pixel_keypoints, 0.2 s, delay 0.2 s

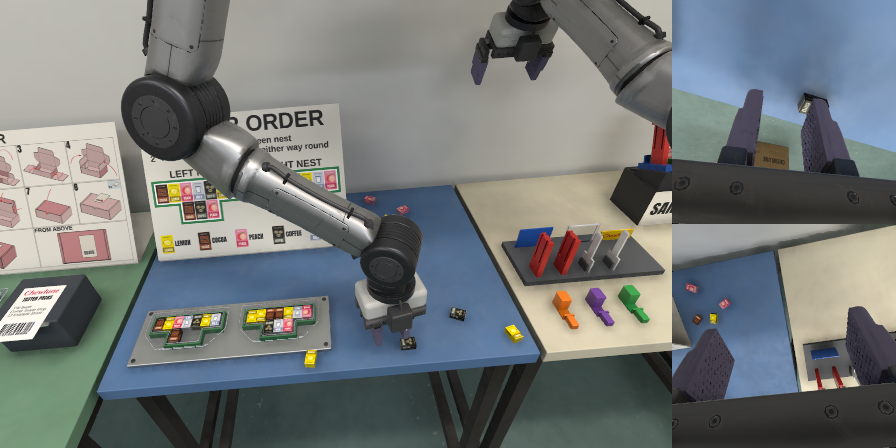R 317 -287 724, 4 48 87, 100 -8 0, 94. L 86 169 624, 6 77 63, 96 -21 16, 35. Base. Camera 576, -6 -77 -63

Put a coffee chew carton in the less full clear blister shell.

R692178500 L575587508587658501554663513 B500500500
